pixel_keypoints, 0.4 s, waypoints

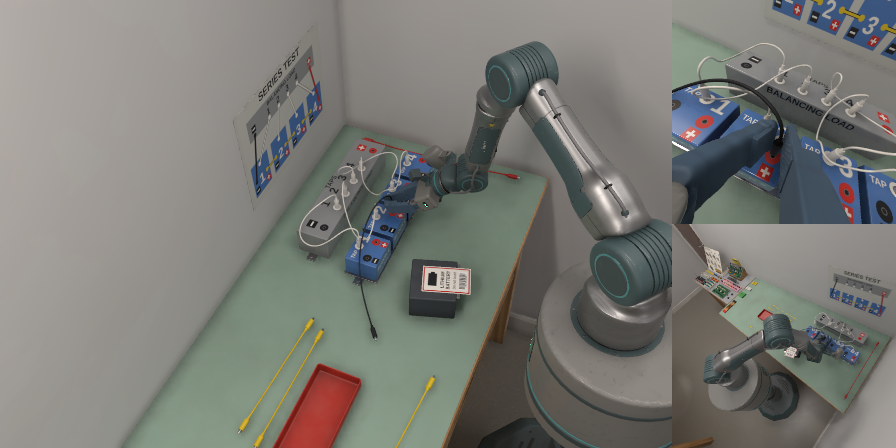R 139 -59 1839, -75 26 60, 24 -74 62, 10. Camera 1447, -7 -66 -75

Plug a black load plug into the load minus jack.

R565427462525451466527443463
